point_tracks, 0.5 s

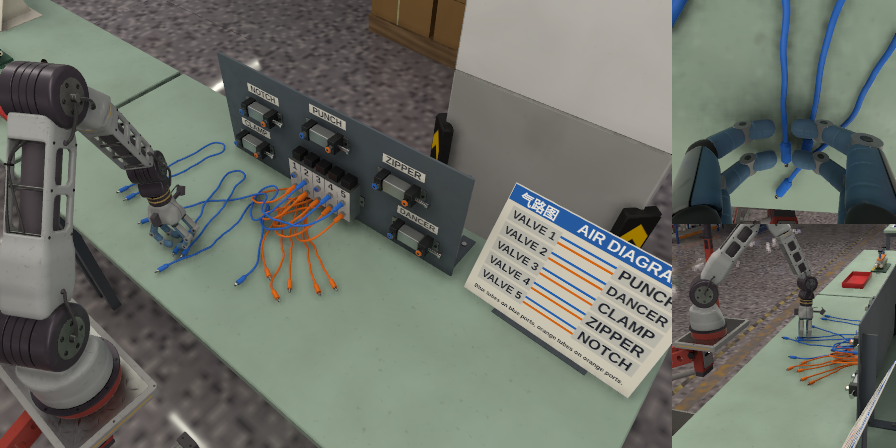R -426 52 1419, 12 75 65, 94 12 -32, 15, tips 19 -16 131, 18 15 130, -18 16 130, -18 -16 130. Base. Camera 1089, -2 -67 -74
0: (163.9, 208.1, 1.341)
1: (173.3, 241.2, 1.424)
2: (184.1, 242.9, 1.413)
3: (0.019, -0.016, 0.131)
4: (0.018, 0.015, 0.130)
5: (-0.018, 0.016, 0.130)
6: (-0.018, -0.016, 0.130)
base: (0.000, 0.000, 0.000)

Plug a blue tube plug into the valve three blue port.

0: (163.1, 209.0, 1.346)
1: (171.1, 241.4, 1.430)
2: (181.7, 243.9, 1.418)
5: (-0.018, 0.016, 0.131)
